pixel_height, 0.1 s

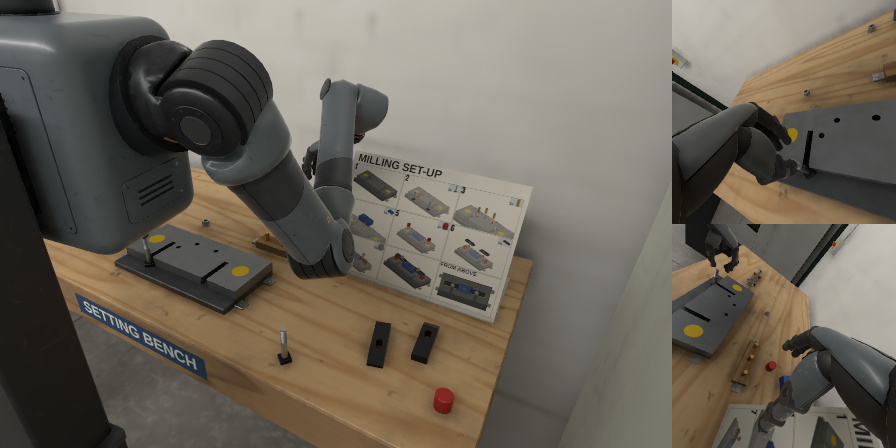R -21 416 943, 0 100 0, -75 0 66, 96, tips 17 -13 122, 29 106 123, 6 107 125, -18 107 121. L -437 517 892, 0 100 1, 14 1 -99, 24, tips 17 -26 123, 25 -67 125, 6 -67 124, -13 -40 67. Base. Camera 637, 1 49 87, 100 -2 0

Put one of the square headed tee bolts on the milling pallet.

R323182221r500500500 L143229118499489500500t500500500i500500500m500499500r500501500 B500500500
